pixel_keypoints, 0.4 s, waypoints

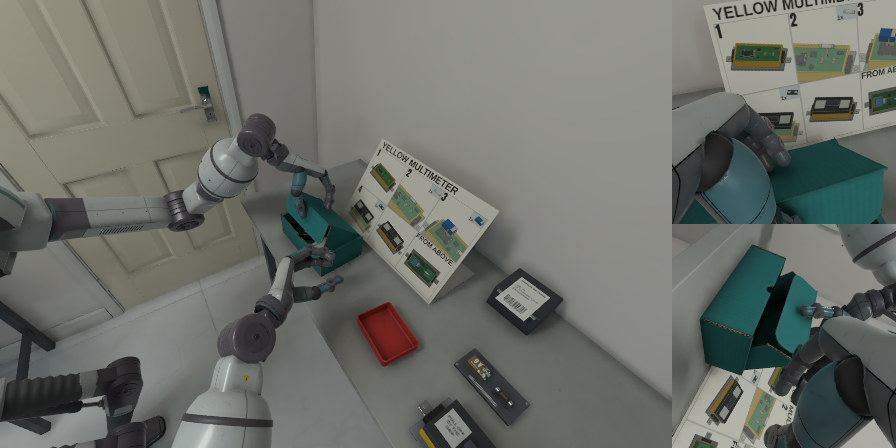R -13 110 720, 89 -14 44, -40 -70 59, 34, tips 22 31 153, 30 85 155, 6 85 155. L -57 -48 876, 16 93 32, -80 31 -51, 63, tips 21 -14 154, 29 -94 155, 6 -99 154. Base. Camera 1516, 1 -73 -68

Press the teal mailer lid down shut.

R446584502499583499489552505t500499500i500499500m500500500 L469420504468486514488475502t500491500i500500500m499501501 B500500500
